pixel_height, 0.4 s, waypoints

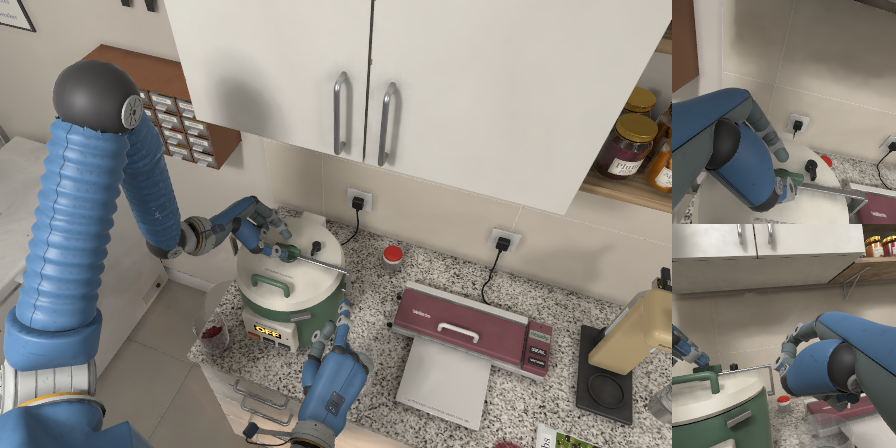R -31 1053 518, -14 53 84, 68 -56 47, 0, tips 56 124 152, 50 176 193, 9 65 103, -18 60 95. L -139 993 766, 70 71 -3, -5 1 -100, 15, tips 23 -45 197, 29 -102 199, 12 -70 107, -19 -66 94. Camera 1317, 0 77 64, 100 0 0

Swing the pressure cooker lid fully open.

R322340264500500500500t500500500i500500500m500499500r500500500 L259265329495538495503t503502501i499495501m499500513r500502512
